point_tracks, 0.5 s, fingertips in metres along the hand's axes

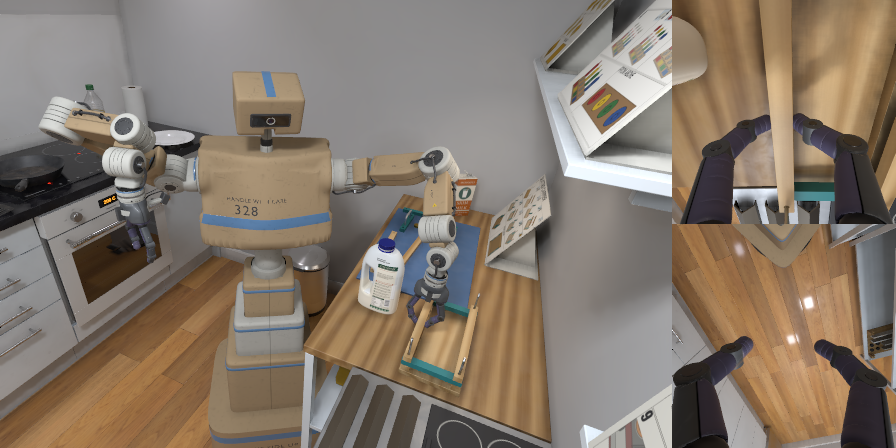R -488 68 976, -7 87 49, 72 39 -57, 62, tips 0 -40 146, 0 39 147. L 247 279 1105, -11 85 51, 90 30 -32, 16, tips 0 15 146, 0 -18 147. Base. Camera 837, 7 -86 -50
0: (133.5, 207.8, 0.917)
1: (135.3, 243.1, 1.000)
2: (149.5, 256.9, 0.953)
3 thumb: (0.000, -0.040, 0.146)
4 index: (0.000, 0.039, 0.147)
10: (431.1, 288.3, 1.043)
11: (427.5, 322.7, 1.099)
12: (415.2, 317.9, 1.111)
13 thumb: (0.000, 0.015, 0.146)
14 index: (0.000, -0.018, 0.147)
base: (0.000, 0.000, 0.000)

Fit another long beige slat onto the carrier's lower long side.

0: (133.4, 207.9, 0.917)
1: (135.3, 243.1, 1.000)
2: (149.5, 257.0, 0.953)
10: (431.2, 288.3, 1.042)
11: (430.8, 324.0, 1.095)
12: (412.1, 316.7, 1.113)
13 thumb: (0.000, 0.025, 0.146)
14 index: (0.000, -0.025, 0.147)
